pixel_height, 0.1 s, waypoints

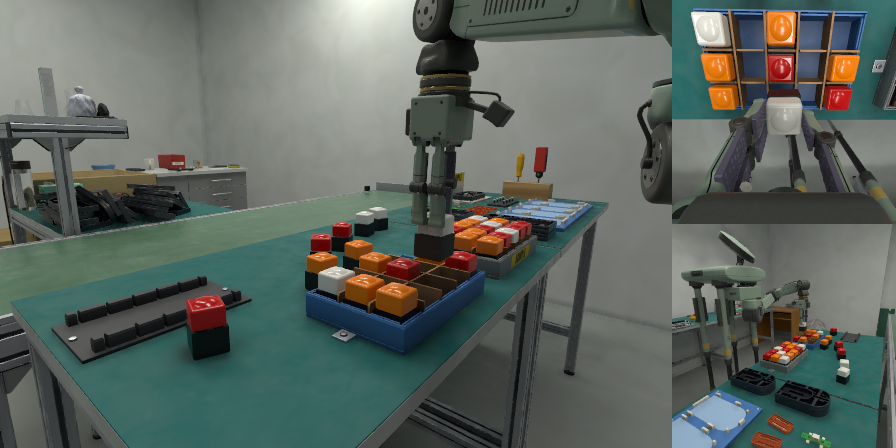R 139 90 520, 0 100 2, 65 -2 76, 38. Base. Camera 241, 0 21 98, 100 0 0

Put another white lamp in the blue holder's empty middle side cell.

R435230122500500500463 B500500500
